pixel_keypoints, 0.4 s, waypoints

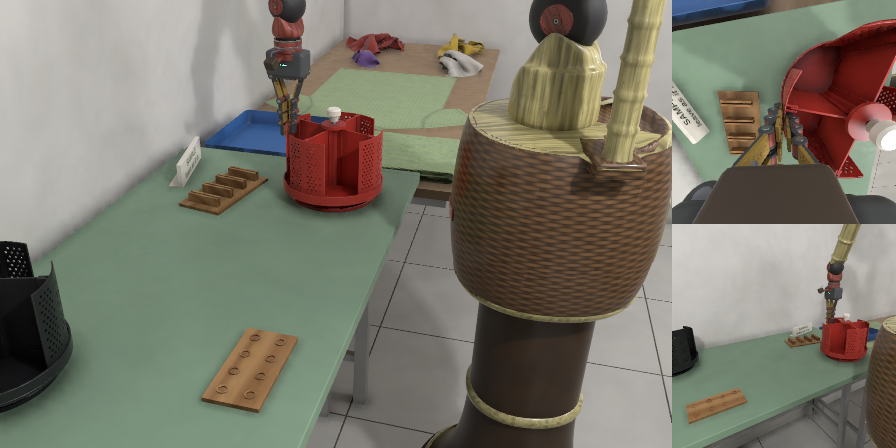R -110 -231 1619, -1 89 45, 93 17 -32, 2. Base. Camera 699, 1 -89 -46

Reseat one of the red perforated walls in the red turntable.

R451279497449354496455355498 B500500500
